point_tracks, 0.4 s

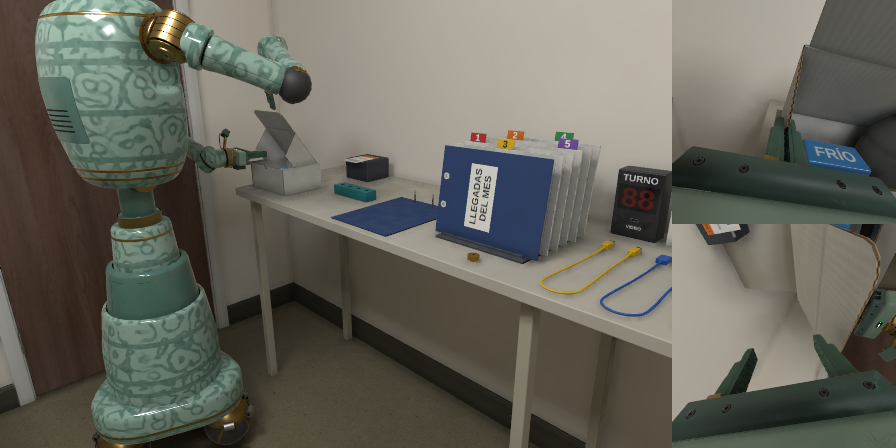R -185 -429 1704, 4 50 87, -66 67 -35, 79. L -267 -255 1819, 80 -18 58, 61 24 -76, 3. Base. Camera 437, -5 -95 -32
0: (275.8, 70.4, 1.600)
1: (290.7, 88.8, 1.721)
2: (270.6, 105.7, 1.686)
10: (231.4, 156.1, 1.750)
11: (263.1, 153.2, 1.810)
12: (260.0, 152.3, 1.828)
base: (0.000, 0.000, 0.000)

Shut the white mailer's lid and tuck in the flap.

0: (275.0, 71.8, 1.598)
1: (290.0, 90.1, 1.720)
2: (269.8, 107.0, 1.685)
10: (231.5, 156.1, 1.750)
11: (263.4, 153.4, 1.810)
12: (259.9, 152.4, 1.829)
